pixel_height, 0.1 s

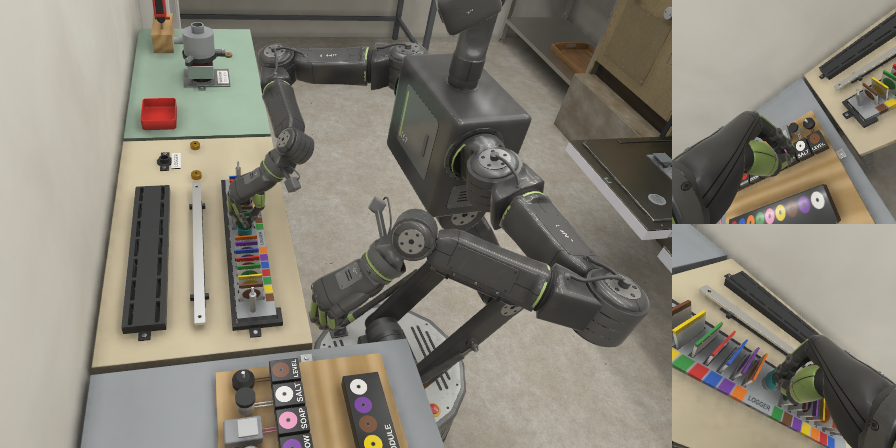R -127 866 937, -1 100 -2, -98 -2 -21, 0, tips 14 41 123, 23 47 125, 6 48 124, -10 41 61, -22 40 55. L 59 739 573, -1 100 0, 96 1 28, 0, tips 15 -42 124, 24 -50 125, 6 -50 125, -10 -42 60, -22 -40 55. Base. Camera 947, 6 67 74, 100 -9 0

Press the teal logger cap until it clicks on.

R246227058502501499500t504516494i498494497m500494497r500500500l500500500 L328319207500500500500t500498499i499501500m500501499r500500500l500500500 B500500500
